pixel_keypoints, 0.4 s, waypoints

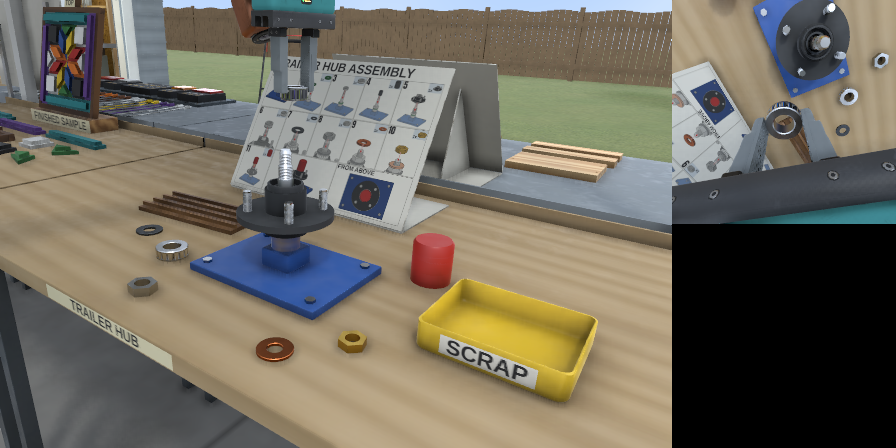R -59 -199 725, -3 94 35, -71 22 -67, 38. Base. Camera 325, 3 -93 -36

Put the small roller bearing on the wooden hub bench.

R463298679467407653458410690 B500500500
